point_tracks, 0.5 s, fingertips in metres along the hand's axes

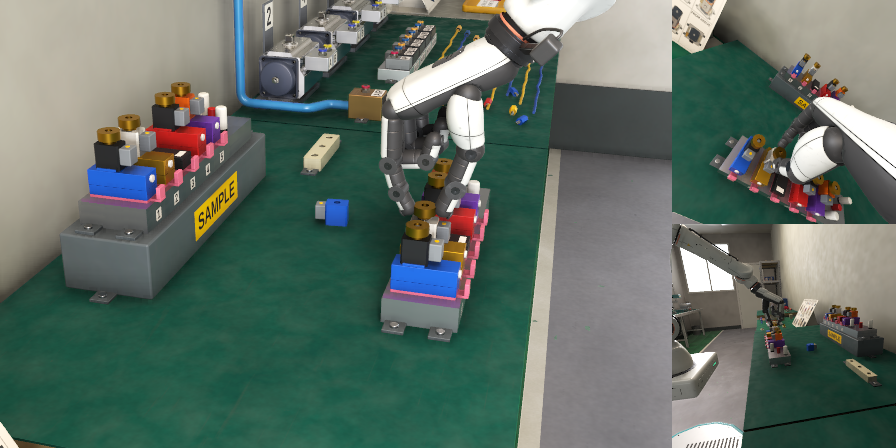R 104 -28 1021, -2 92 40, -97 -12 22, 8, tips 19 45 177, 24 87 179, 9 63 100, -14 58 88, -31 57 79. Base. Camera 517, 2 -91 -41
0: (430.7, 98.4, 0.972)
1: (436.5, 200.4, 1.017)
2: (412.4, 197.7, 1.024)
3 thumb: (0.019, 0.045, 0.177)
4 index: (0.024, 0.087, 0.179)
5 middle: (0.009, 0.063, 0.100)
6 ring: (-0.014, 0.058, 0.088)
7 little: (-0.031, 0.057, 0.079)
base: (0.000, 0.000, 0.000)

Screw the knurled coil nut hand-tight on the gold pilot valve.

0: (431.0, 98.3, 0.972)
1: (439.8, 200.7, 1.016)
2: (410.0, 197.4, 1.024)
3 thumb: (0.014, 0.042, 0.177)
4 index: (0.029, 0.090, 0.178)
7 little: (-0.030, 0.058, 0.079)
